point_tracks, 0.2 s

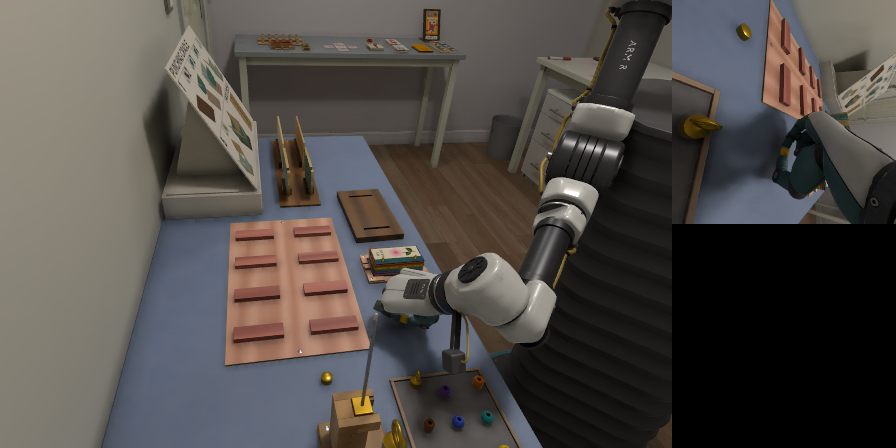R 119 166 733, 12 50 86, -93 -25 28, 4, tips 18 32 106, 18 59 108, 7 44 66, -10 42 59, -21 40 54. Base. Camera 1310, 5 -82 -57
0: (404.8, 293.3, 0.631)
1: (409.7, 320.2, 0.730)
2: (396.4, 315.9, 0.737)
3: (0.018, 0.032, 0.106)
4: (0.018, 0.059, 0.108)
5: (0.007, 0.044, 0.066)
6: (-0.010, 0.042, 0.059)
7: (-0.021, 0.040, 0.054)
base: (0.000, 0.000, 0.000)

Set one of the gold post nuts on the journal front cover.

0: (401.2, 304.0, 0.625)
1: (408.6, 319.7, 0.731)
2: (397.2, 316.0, 0.737)
3: (0.018, 0.034, 0.105)
4: (0.018, 0.056, 0.107)
5: (0.007, 0.044, 0.067)
6: (-0.010, 0.042, 0.058)
7: (-0.021, 0.041, 0.053)
